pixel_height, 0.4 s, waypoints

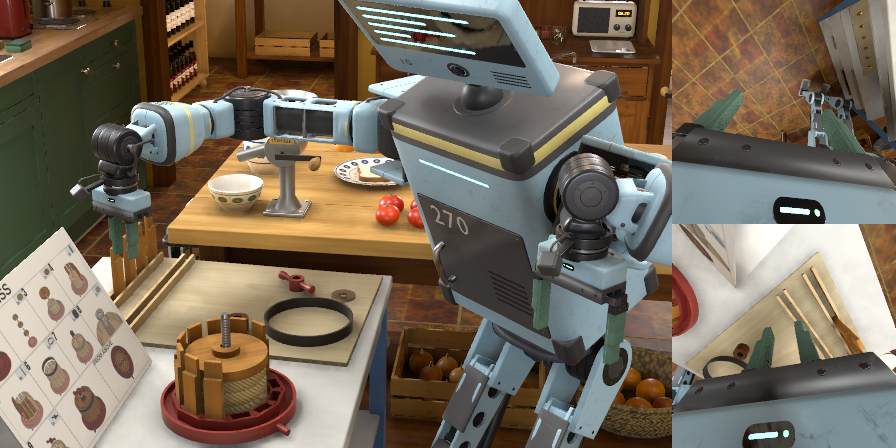R -404 760 1808, -1 100 -2, -81 1 59, 30. L 313 634 1209, 0 100 0, -59 0 81, 110. Base. Camera 944, 0 37 93, 100 0 0

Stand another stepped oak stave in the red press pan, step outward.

R112226174501452501500 L574335310 B500500500
